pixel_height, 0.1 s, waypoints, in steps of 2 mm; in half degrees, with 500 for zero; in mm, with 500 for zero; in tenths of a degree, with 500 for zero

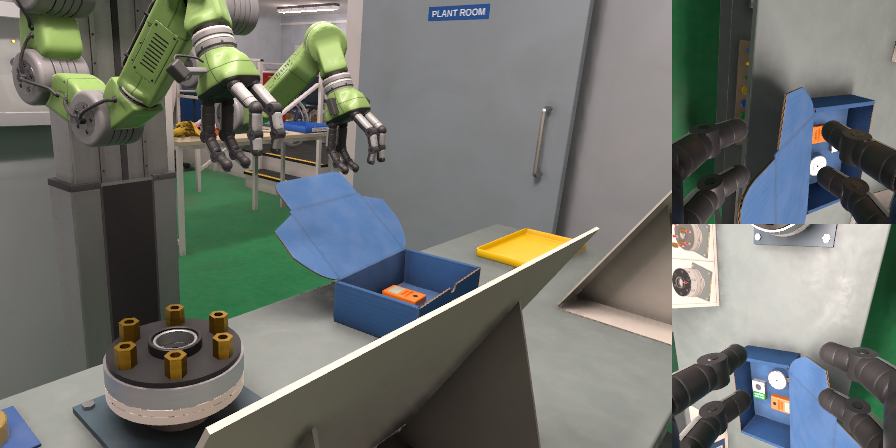R -119 114 759, 35 90 -25, -73 43 54, 49, tips 19 -32 146, 18 33 147, -18 33 146, -18 -33 147. L 61 167 1070, 34 91 -25, 72 -42 -54, 50, tips 19 33 146, 18 -33 146, -18 -33 146, -18 33 147. Base. Camera 1269, 1 27 96, 100 -5 0

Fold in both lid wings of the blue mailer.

R253153577499500501501t500500500i500500500m500500500r500500500 L363162549500500501501t500500500i500500500m500500500r500500500
